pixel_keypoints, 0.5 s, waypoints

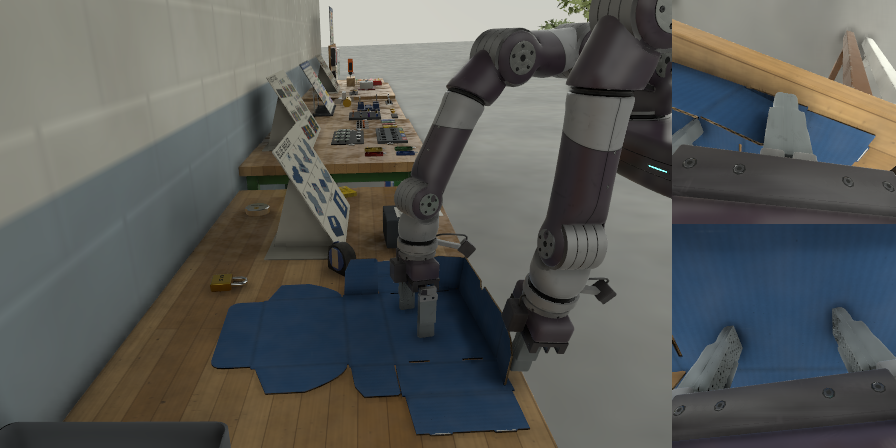R 146 168 962, 3 94 34, 19 33 -92, 92. L 272 204 778, -8 81 58, 4 59 -81, 0. Base. Camera 505, -4 -94 -34

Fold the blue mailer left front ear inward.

R579551503569619503589664503 L635587577633683562629667566 B500500500
